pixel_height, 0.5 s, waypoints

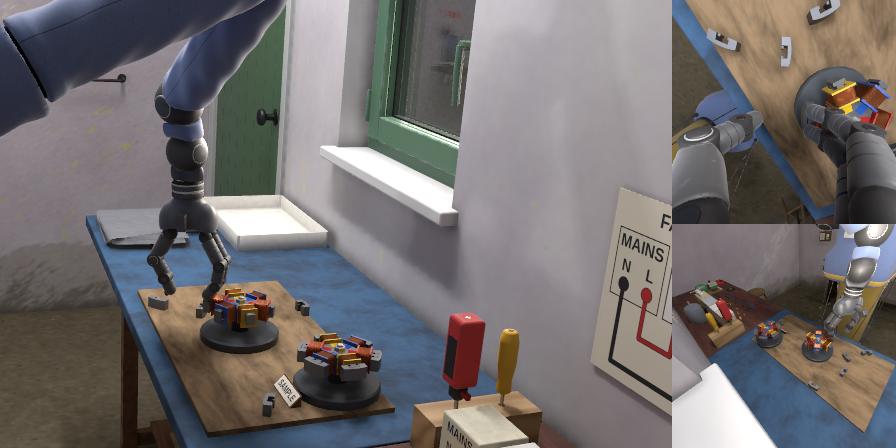R -238 585 1545, 5 100 -1, 99 -5 -13, 55, tips 0 -40 177, 15 38 178, -15 38 178. Base. Camera 690, 2 27 96, 100 -8 0

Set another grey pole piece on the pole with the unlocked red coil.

R193273122501527501497t500502500i500499500m500498500 B500500500
